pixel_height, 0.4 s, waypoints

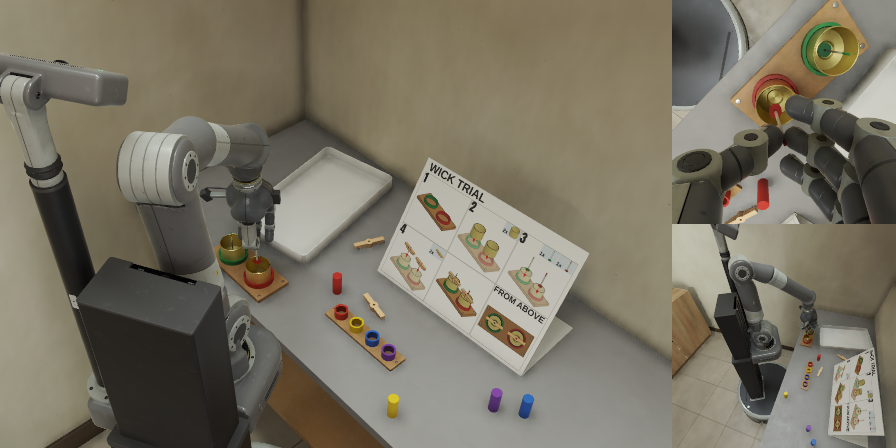R -172 1192 1250, 1 99 12, 7 -12 99, 0, tips 0 -13 175, 30 9 177, 0 10 178, -30 8 177. Base. Camera 1339, 0 68 74, 100 -1 0

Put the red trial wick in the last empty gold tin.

R255249107504500500500t500503499i500500500m500496499r500500500 B500500500
